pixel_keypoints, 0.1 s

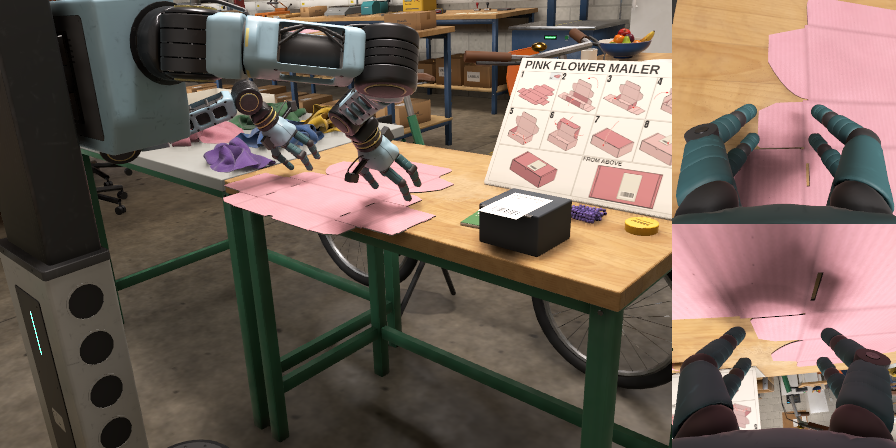R 127 -89 1406, 44 57 69, -69 -28 67, 78, tips 21 -48 132, 19 47 131, -19 46 131, -19 -47 131. L -84 -161 1646, 56 61 56, 66 8 -74, 56, tips 19 36 131, 19 -36 131, -19 -37 132, -19 37 132. Base. Camera 1282, -7 -93 -35

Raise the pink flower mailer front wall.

R499380491545438490510422495t499499499i500501500m500501500r500499500 L430349520471389513459396507t500492499i500510499m500510499r500490499 B500500500
